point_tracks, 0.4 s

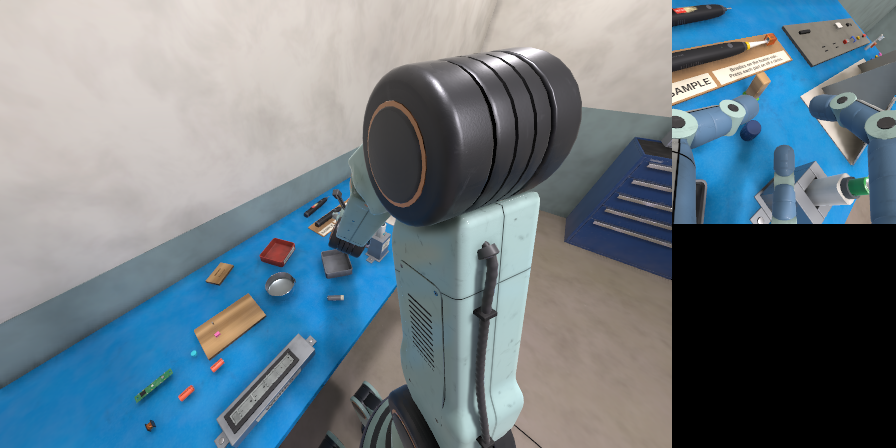R 61 -34 734, 13 -25 96, 99 5 -12, 44, tips 0 -30 147, 26 15 147, -26 15 146. Base. Camera 610, 0 -77 -64
0: (351.4, 221.6, 0.619)
1: (343.8, 212.2, 0.738)
2: (363.5, 213.0, 0.730)
3: (0.000, -0.030, 0.147)
4: (0.026, 0.015, 0.147)
5: (-0.026, 0.015, 0.146)
base: (0.000, 0.000, 0.000)

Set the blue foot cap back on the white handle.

0: (350.2, 210.1, 0.640)
1: (337.2, 217.6, 0.757)
2: (354.3, 209.6, 0.762)
